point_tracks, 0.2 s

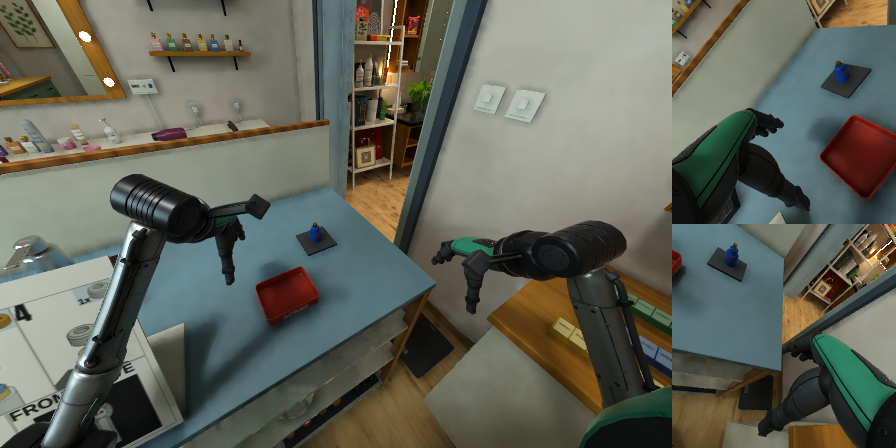R 238 116 455, -1 78 63, -18 -62 76, 96, tips 15 -12 123, 21 106 124, 4 106 125, -13 107 122, -28 104 102. L -207 63 457, -2 78 63, 18 62 -76, 96, tips 15 12 123, 21 -106 124, 4 -106 125, -13 -107 122, -28 -104 102. Base. Head -11 33. Camera 503, 2 -78 -63
0: (476.1, 236.5, 0.380)
1: (470.4, 305.9, 0.411)
2: (437.0, 259.0, 0.500)
3: (0.015, -0.012, 0.123)
4: (0.021, 0.106, 0.124)
5: (0.004, 0.106, 0.125)
6: (-0.013, 0.107, 0.122)
7: (-0.028, 0.104, 0.102)
10: (214.8, 205.5, 0.381)
11: (228.6, 277.0, 0.413)
12: (237.8, 235.1, 0.501)
13: (0.015, 0.012, 0.123)
14: (0.021, -0.106, 0.124)
15: (0.004, -0.106, 0.125)
16: (-0.013, -0.107, 0.122)
17: (-0.028, -0.104, 0.102)
base: (0.000, 0.000, 0.000)
head: (-0.186, 0.583)

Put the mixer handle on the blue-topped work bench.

0: (473.7, 240.3, 0.386)
1: (468.4, 308.5, 0.417)
2: (435.7, 261.7, 0.506)
10: (216.6, 209.8, 0.386)
11: (230.1, 280.1, 0.418)
12: (238.9, 238.2, 0.506)
